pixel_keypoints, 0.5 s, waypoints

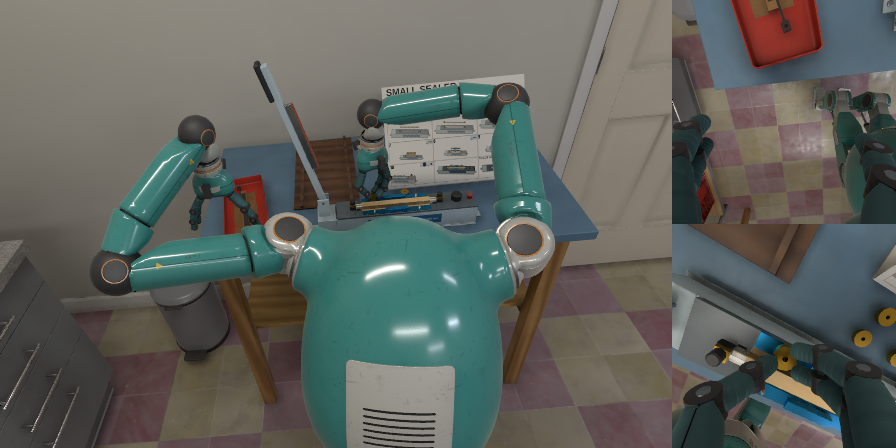R 100 -85 1199, 6 75 66, 82 -41 39, 10, tips 0 -14 145, 12 14 145, -12 13 146. L -258 -4 1023, 8 75 66, 99 2 -13, 126, tips 0 75 145, 12 -74 147, -12 -74 147. Base. Camera 826, -8 -75 -66

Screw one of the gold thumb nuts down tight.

R535395501532453504539450498t500502500i500500501m500500499 L376434500 B500500500
